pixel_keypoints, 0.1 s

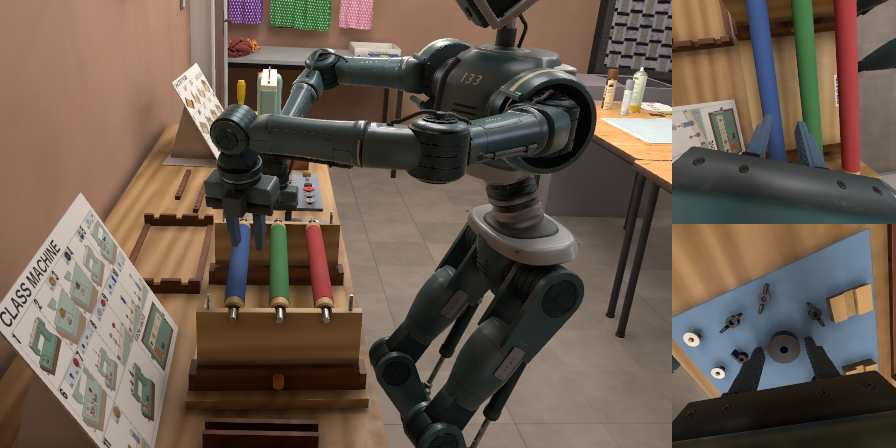R -150 26 1603, -5 93 37, -100 -7 3, 56. L -148 27 1134, 1 81 59, 97 14 -22, 32. Base. Camera 651, 5 -93 -37

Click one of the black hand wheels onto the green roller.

R437449502452522502421518502 L405432500
